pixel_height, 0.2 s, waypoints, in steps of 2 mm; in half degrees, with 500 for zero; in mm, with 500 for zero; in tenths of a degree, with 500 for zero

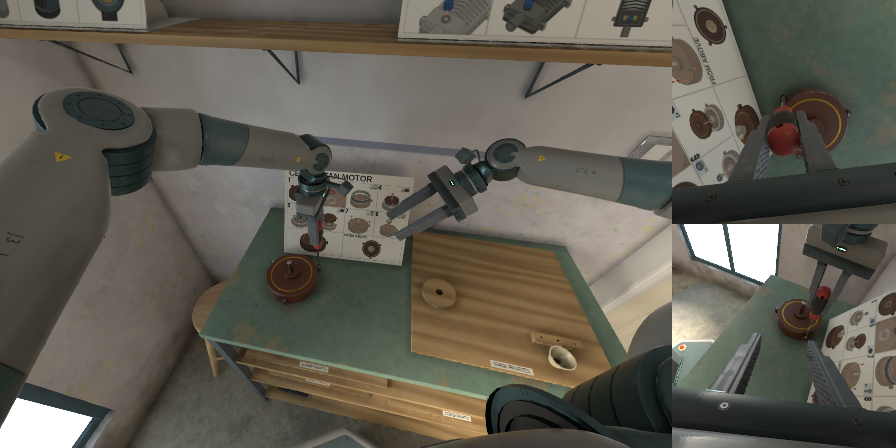R 147 438 440, -78 62 -10, -13 0 99, 60. L -56 541 497, -1 100 0, -26 -1 -96, 33. Base. Camera 1588, 0 70 71, 100 0 0

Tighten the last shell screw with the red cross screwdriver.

R396223575 L316236521500490500490 B500500500
